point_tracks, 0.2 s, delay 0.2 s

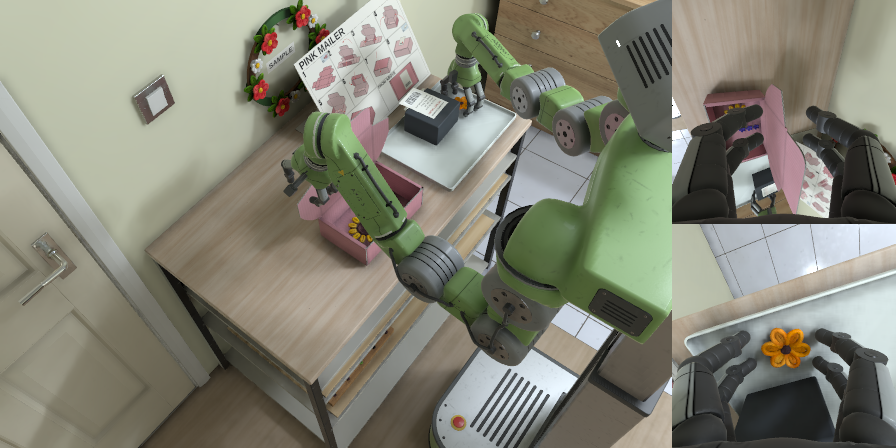R 366 -359 1734, 7 57 82, 57 65 -51, 72, tips 18 -45 147, 18 43 147, -18 43 147, -18 -42 146. L -60 -87 1265, -18 26 95, -74 -67 4, 48, tips 19 32 147, 18 -32 147, -18 -32 146, -18 32 147. Base. Camera 1265, -8 -57 -82
0: (464.1, 68.5, 1.636)
1: (449.4, 92.2, 1.758)
2: (470.5, 109.3, 1.711)
3: (0.018, -0.045, 0.147)
4: (0.018, 0.043, 0.147)
5: (-0.018, 0.043, 0.147)
6: (-0.018, -0.042, 0.146)
10: (315.5, 162.1, 1.152)
11: (295.3, 171.5, 1.267)
12: (318.6, 192.8, 1.264)
13: (0.019, 0.032, 0.147)
14: (0.018, -0.032, 0.147)
15: (-0.018, -0.032, 0.146)
16: (-0.018, 0.032, 0.147)
base: (0.000, 0.000, 0.000)

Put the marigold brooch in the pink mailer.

0: (463.9, 69.7, 1.638)
1: (449.9, 93.8, 1.758)
2: (469.6, 109.7, 1.715)
3: (0.018, -0.041, 0.146)
4: (0.018, 0.040, 0.146)
5: (-0.018, 0.040, 0.147)
6: (-0.018, -0.040, 0.147)
10: (315.6, 162.3, 1.151)
11: (295.4, 171.7, 1.266)
12: (318.7, 193.0, 1.264)
16: (-0.018, 0.031, 0.147)
